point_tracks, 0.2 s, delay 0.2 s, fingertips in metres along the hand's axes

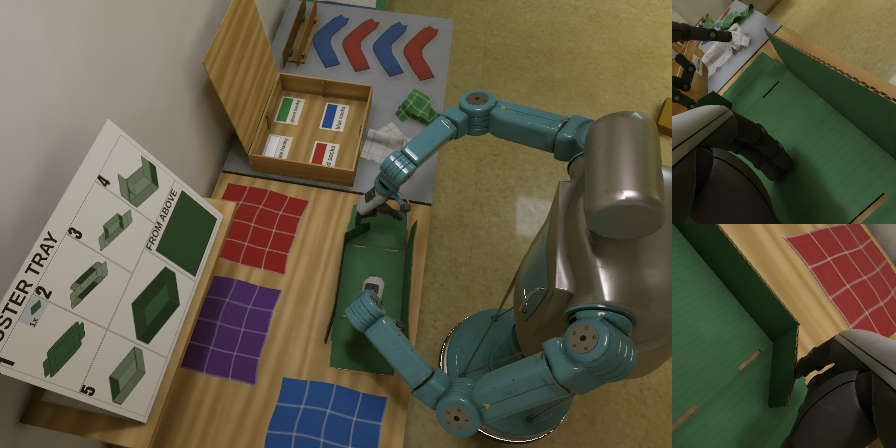R 118 -8 1391, 34 49 81, -94 18 29, 73, tips 15 -12 123, 15 108 123, 6 44 75. L 97 208 1323, 0 51 86, -18 85 -50, 60, tips 16 -8 124, 21 -83 125, 4 -83 125. Base. Camera 1256, 0 -52 -85
0: (364.8, 197.3, 1.294)
1: (393.8, 217.0, 1.377)
2: (361.4, 223.0, 1.404)
3 thumb: (0.015, -0.012, 0.123)
4 index: (0.015, 0.108, 0.123)
5 middle: (0.006, 0.044, 0.075)
10: (374.9, 283.4, 1.220)
11: (369.4, 316.2, 1.303)
12: (373.7, 288.2, 1.343)
13 thumb: (0.016, -0.008, 0.124)
14 index: (0.021, -0.083, 0.125)
15 middle: (0.004, -0.083, 0.125)
base: (0.000, 0.000, 0.000)

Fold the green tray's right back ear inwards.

0: (368.2, 209.0, 1.272)
1: (397.5, 228.3, 1.355)
2: (364.9, 234.2, 1.382)
4 index: (0.016, 0.106, 0.124)
5 middle: (0.007, 0.044, 0.075)
10: (374.7, 284.5, 1.227)
11: (369.6, 317.4, 1.309)
12: (373.7, 290.3, 1.349)
13 thumb: (0.015, -0.011, 0.125)
15 middle: (0.004, -0.084, 0.126)
